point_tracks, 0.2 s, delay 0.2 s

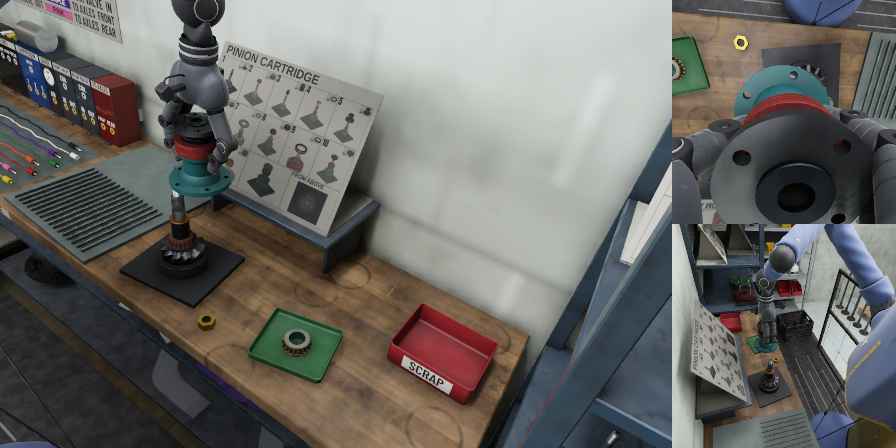R -247 -124 861, -17 78 61, -81 -46 36, 50, tips 0 -37 176, 15 36 178, -15 36 177. Base. Camera 744, 11 -80 -59
0: (198.2, 91.9, 0.788)
1: (212.6, 162.5, 0.848)
2: (185.1, 146.8, 0.873)
3: (0.000, -0.037, 0.176)
4: (0.015, 0.036, 0.178)
5: (-0.015, 0.036, 0.177)
base: (0.000, 0.000, 0.000)

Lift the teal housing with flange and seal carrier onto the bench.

0: (238.8, 111.4, 0.761)
1: (247.7, 181.1, 0.824)
2: (224.4, 167.8, 0.844)
3: (0.000, -0.016, 0.169)
4: (0.015, 0.018, 0.173)
5: (-0.015, 0.018, 0.172)
base: (0.000, 0.000, -0.001)
